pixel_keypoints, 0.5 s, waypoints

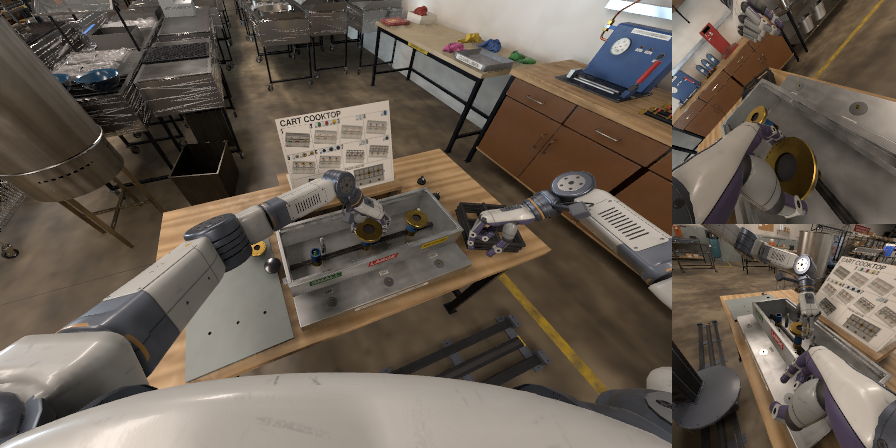R 389 66 599, -23 88 41, -89 -36 28, 17, tips 15 24 124, 15 70 125, 6 43 74, -10 40 66, -21 39 59. L 109 17 754, -1 61 79, -100 3 -4, 88, tips 15 3 124, 24 -100 125, 6 -100 125, -10 -43 56, -22 -42 51. Base. Head 0 52. Camera 1524, 0 -62 -79

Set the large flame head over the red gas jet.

R667475500649539502638532498t500500500i500499500m500500500r500500500l500500500 L536474513517510512545508511t501474500i499513502m500510500r500501500l501500501 B500500500
